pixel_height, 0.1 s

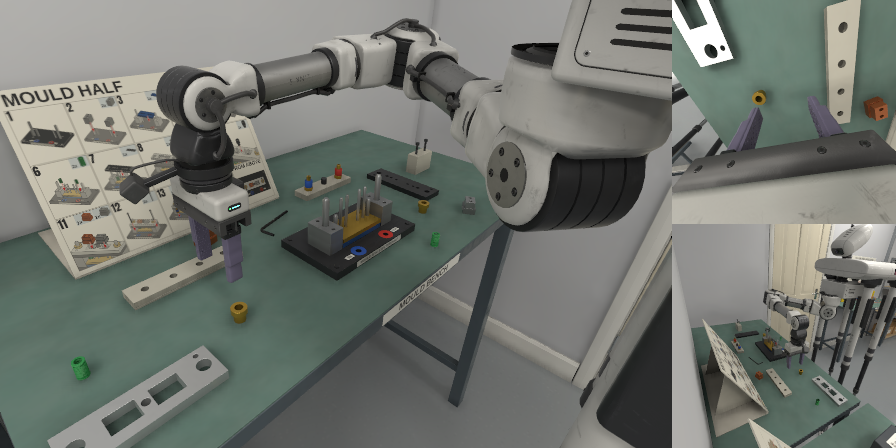R -153 339 464, 1 100 -1, -73 1 68, 64. Base. Camera 418, 2 51 86, 100 -4 0

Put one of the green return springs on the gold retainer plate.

R178278076500500501500 B500500500
